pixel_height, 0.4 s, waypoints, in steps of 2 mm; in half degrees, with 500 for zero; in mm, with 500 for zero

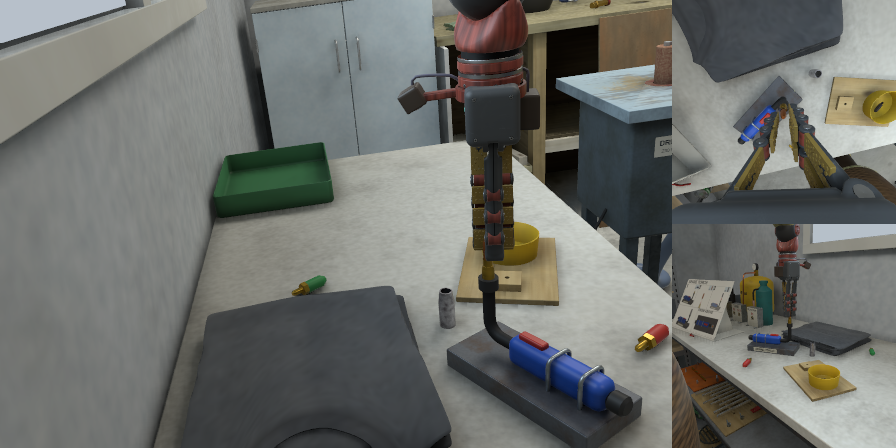R 139 316 639, 0 100 1, 18 -1 98, 16. Camera 1264, -5 40 92, 99 12 0

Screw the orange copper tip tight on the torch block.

R492237474500480500484
